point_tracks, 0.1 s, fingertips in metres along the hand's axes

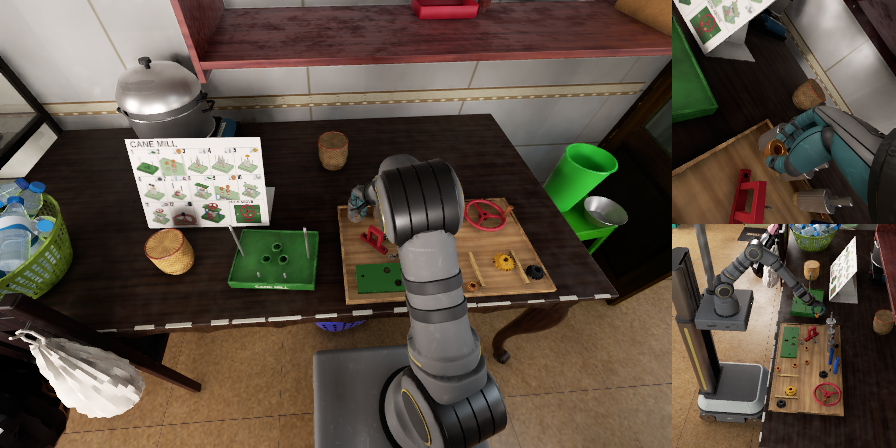R 68 -39 854, 0 61 79, -35 -74 58, 20, tips 12 21 104, 18 55 106, 3 54 105. Base. Camera 1543, 0 -61 -79
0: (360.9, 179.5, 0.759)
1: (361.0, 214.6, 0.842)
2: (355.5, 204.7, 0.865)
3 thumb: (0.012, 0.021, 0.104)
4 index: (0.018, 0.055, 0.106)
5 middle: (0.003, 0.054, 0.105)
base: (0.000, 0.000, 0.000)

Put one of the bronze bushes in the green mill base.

0: (334.4, 179.8, 0.752)
1: (336.1, 213.4, 0.839)
2: (333.2, 207.0, 0.854)
3 thumb: (0.015, 0.041, 0.098)
4 index: (0.017, 0.039, 0.101)
5 middle: (0.004, 0.049, 0.103)
